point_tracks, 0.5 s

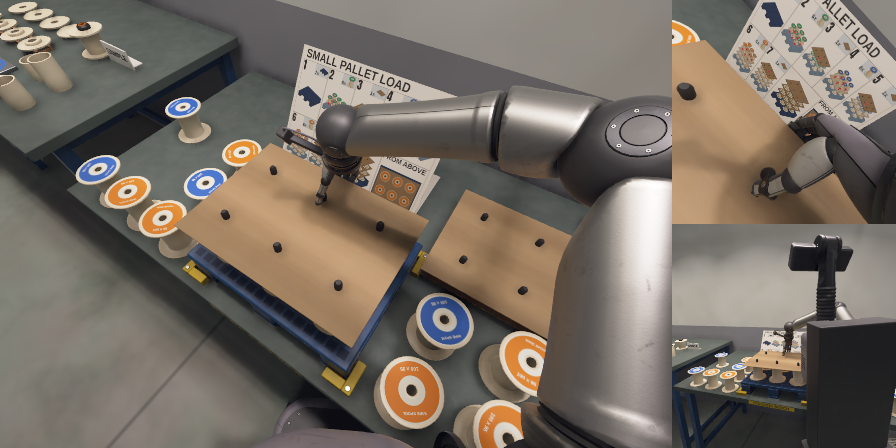R -12 -69 609, -30 66 69, 46 -54 71, 71, tips 12 -3 104, 18 85 104, 3 76 105, -11 77 102. Base. Camera 634, 0 -57 -82
0: (348.9, 137.1, 0.526)
1: (317.5, 199.4, 0.577)
2: (339.0, 178.5, 0.641)
3: (0.012, -0.003, 0.104)
4: (0.018, 0.085, 0.104)
5: (0.003, 0.076, 0.105)
6: (-0.011, 0.077, 0.102)
base: (0.000, 0.000, 0.000)

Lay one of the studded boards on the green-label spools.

0: (349.4, 137.4, 0.527)
1: (316.6, 200.9, 0.574)
2: (340.3, 177.9, 0.645)
3: (0.013, -0.013, 0.102)
4: (0.018, 0.092, 0.103)
5: (0.003, 0.092, 0.104)
6: (-0.011, 0.093, 0.101)
